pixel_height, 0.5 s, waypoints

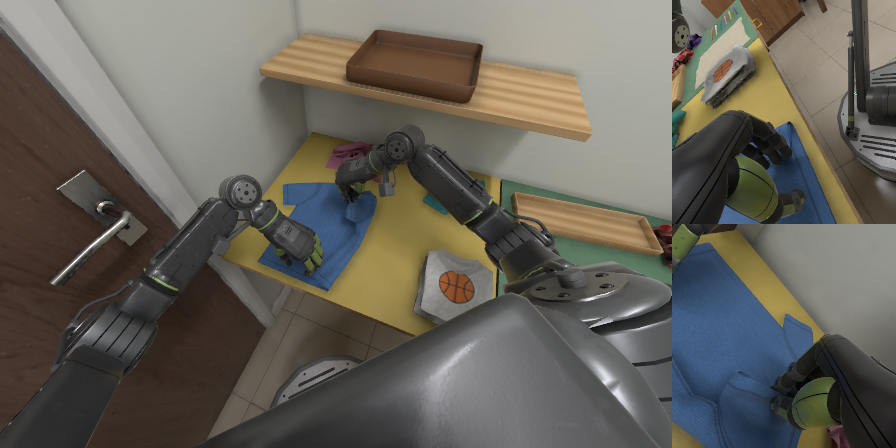R 38 516 459, 2 99 10, -97 0 23, 0, tips 15 40 125, 22 50 126, 2 47 125, -12 47 122, -28 49 109. L -89 547 272, 0 100 -1, -93 1 38, 36, tips 15 -21 124, 21 -72 125, 4 -72 125, -13 -73 121, -27 -75 110. Base. Head -23 54. Camera 586, 0 81 58, 100 0 0

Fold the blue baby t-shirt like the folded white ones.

R339202040491490502500t504534483i497480490m503492495l500500500 L298265039500500500499t500500500i500500500m500500500r500500500l500500500 B500500500
